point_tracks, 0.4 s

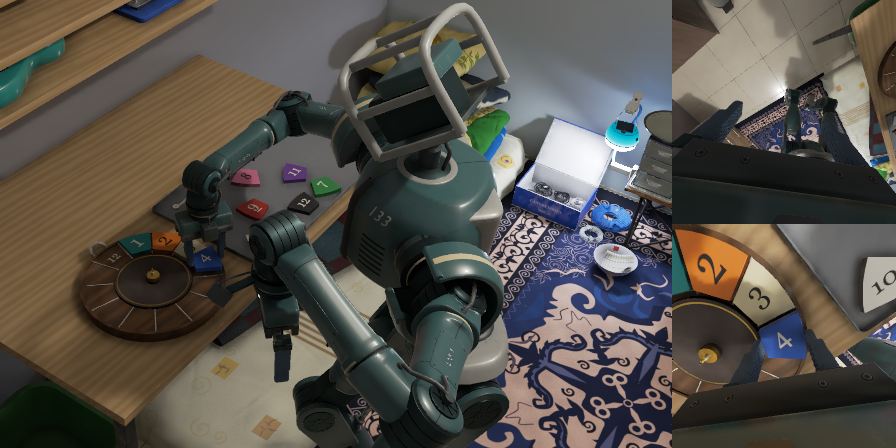R -279 67 1969, -6 76 65, 90 -24 36, 57. L -90 175 1356, -6 75 65, -21 -65 73, 110. Base. Camera 1412, 6 -75 -65
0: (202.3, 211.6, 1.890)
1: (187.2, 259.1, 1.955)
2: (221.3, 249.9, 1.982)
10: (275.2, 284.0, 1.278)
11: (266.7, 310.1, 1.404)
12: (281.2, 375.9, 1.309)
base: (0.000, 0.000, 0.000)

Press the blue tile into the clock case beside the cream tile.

0: (203.3, 219.7, 1.904)
1: (190.5, 266.0, 1.970)
2: (220.0, 257.9, 1.994)
10: (275.1, 283.9, 1.278)
11: (266.6, 310.0, 1.404)
12: (281.1, 375.8, 1.309)
